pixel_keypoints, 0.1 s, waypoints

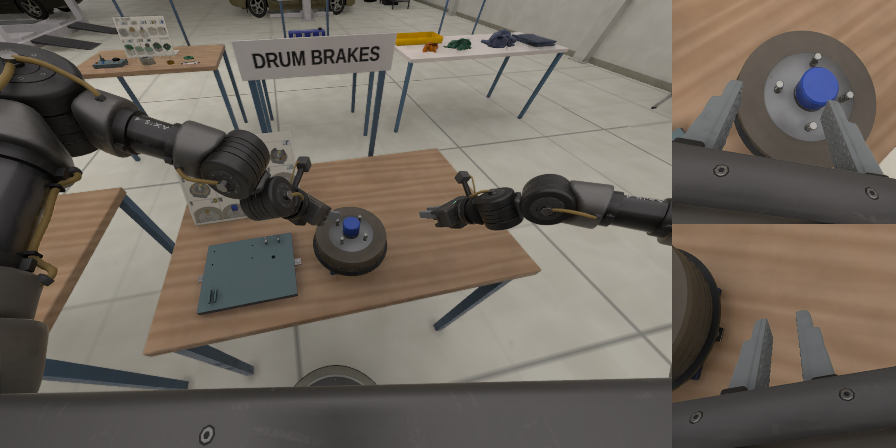R 278 -35 682, -37 -1 93, 85 -41 33, 22. L -31 -41 587, 43 1 90, 79 49 -38, 67. Base. Head -1 51. Camera 644, 0 -63 -78

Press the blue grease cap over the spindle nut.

R625479500 L438468475482488478457465481 B501500500 E496501
